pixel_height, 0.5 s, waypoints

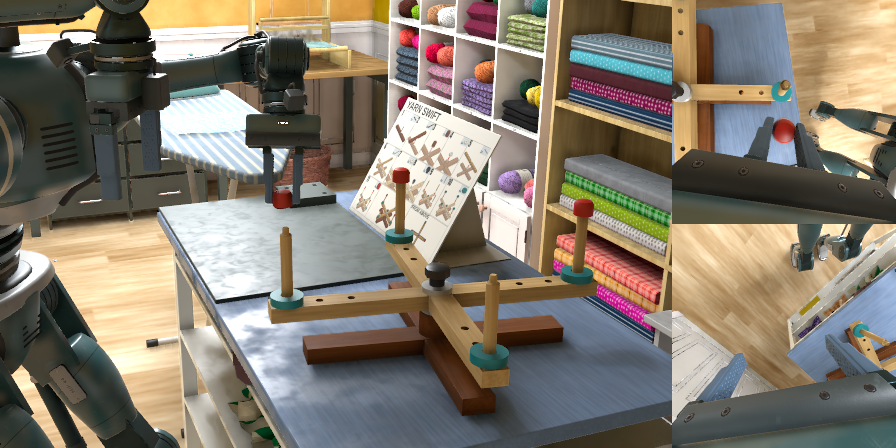R -231 274 968, 0 100 0, 17 0 99, 110. L -80 392 1265, -2 94 -34, -100 -1 1, 29. Base. Camera 634, 0 33 95, 100 0 0

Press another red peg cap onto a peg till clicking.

R132173360500500500500 L286203239500499499471 B500500500
